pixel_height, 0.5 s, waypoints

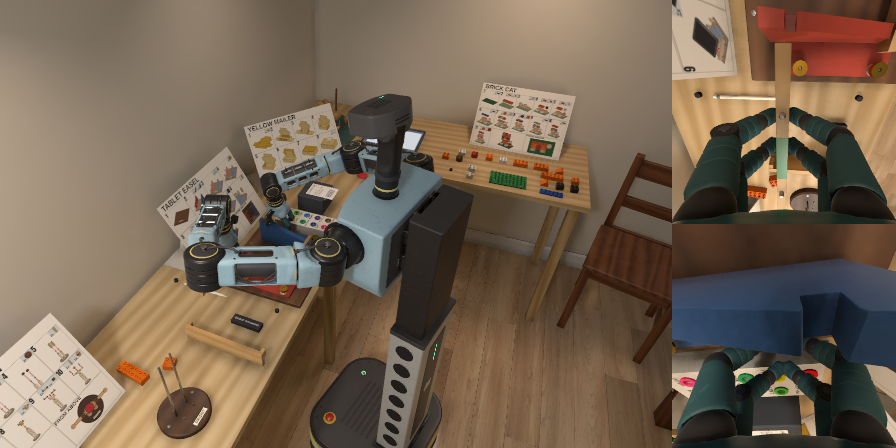R -184 1161 1407, 12 97 23, -89 0 45, 19, tips 18 -19 130, 19 17 130, -19 4 130, -19 -5 130. L -330 1050 1086, -3 100 2, 94 4 -34, 5, tips 20 9 130, 19 -12 131, -19 -12 130, -19 9 130. Base. Camera 1212, 1 64 77, 100 -1 0

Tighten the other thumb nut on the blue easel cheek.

R282223052500517501485t500529484i500460472m500464467r500536468 L225261162500500500495t500474484i499541468m499539470r499461469 B500500500
